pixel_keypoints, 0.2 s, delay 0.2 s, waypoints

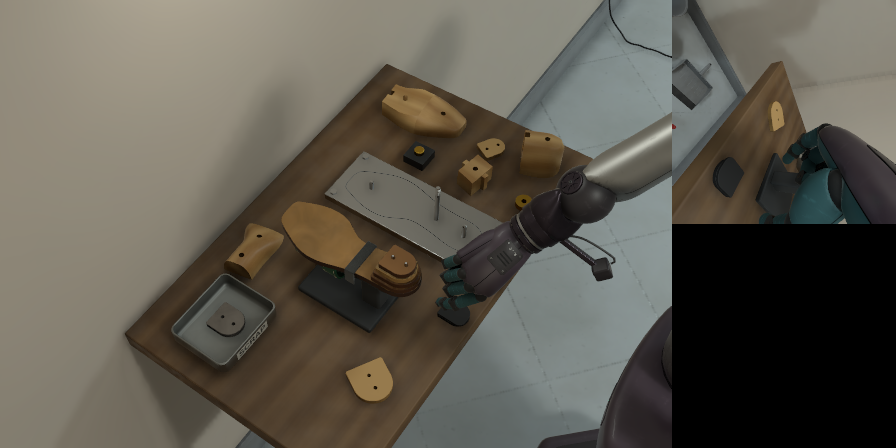R 177 88 1259, -42 21 88, -63 64 -45, 40, tips 15 9 125, 15 84 126, 7 44 74, -10 40 66, -21 39 59. Camera 1158, -5 -59 -80

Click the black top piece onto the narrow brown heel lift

R666596528632591526608634526t500499500i500500500m500500500r500500500l500500500
